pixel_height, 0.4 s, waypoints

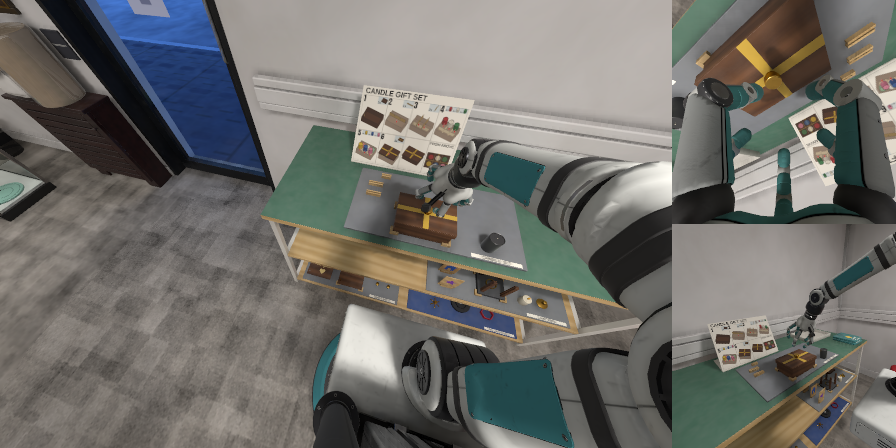R 310 506 451, 12 89 45, 21 -46 86, 86, tips 0 -49 147, 48 -16 147, 30 42 147, -30 42 147, -49 -16 147. Base. Camera 697, 0 83 56, 100 0 0

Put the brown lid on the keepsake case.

R443186226500500500536t500479500i518494500m511515500r489515500l482494500
